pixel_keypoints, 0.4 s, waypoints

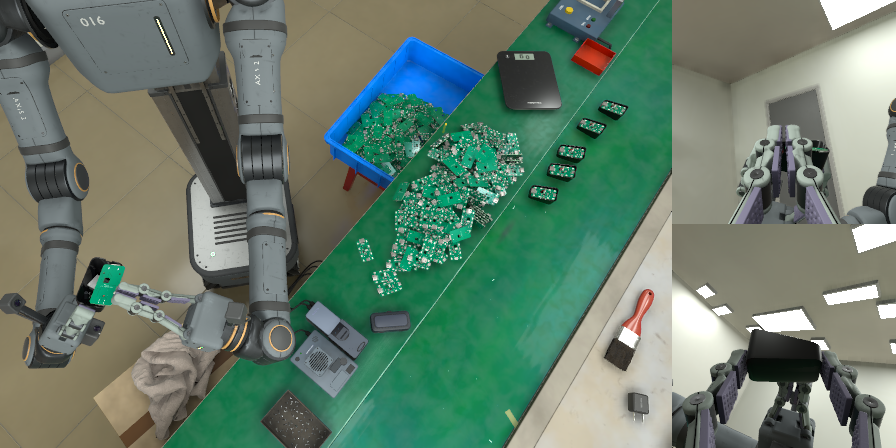R -348 97 656, 64 -51 -57, -5 71 -70, 66. L -288 100 630, -80 -40 -45, 16 -86 48, 2. Camera 1135, 1 -38 -93

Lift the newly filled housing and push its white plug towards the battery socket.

R252645521274566494248632510 L373636459290593482286611486
